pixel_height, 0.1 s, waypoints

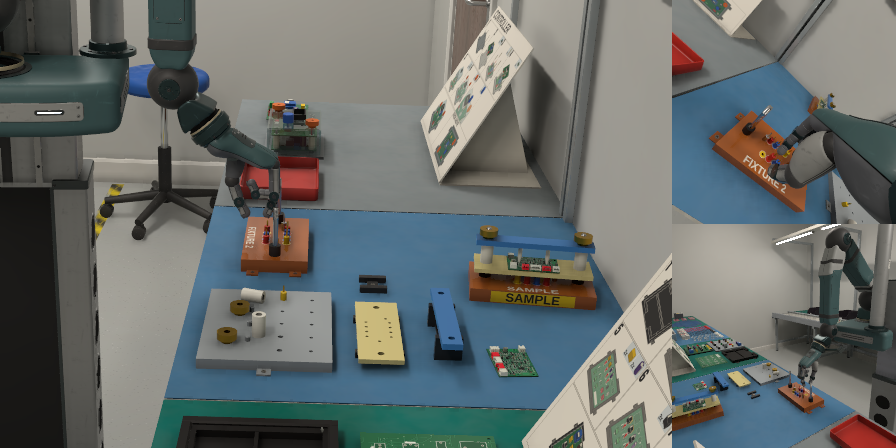R -100 615 1642, 6 100 0, 100 -6 -1, 8, tips 15 30 124, 16 64 126, 6 43 73. Base. Camera 679, 1 36 93, 100 -4 0

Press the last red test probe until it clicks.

R256209063500501500501t500500500i500500500m500500501 B500500500
